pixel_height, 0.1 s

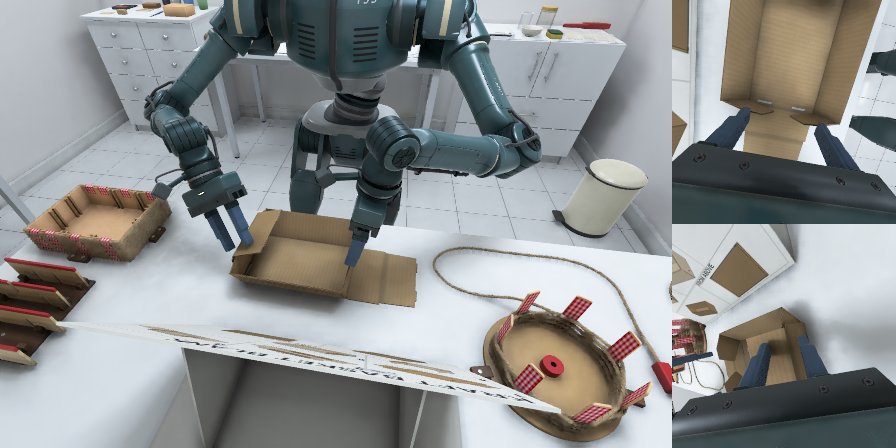R -190 446 436, 38 79 -47, -83 52 19, 40. L 36 435 428, -21 98 5, 21 0 98, 90. Base. Camera 527, 0 68 74, 100 0 0

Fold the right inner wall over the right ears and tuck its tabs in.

R236241080500500500499 L356243082500499500500 B500500500
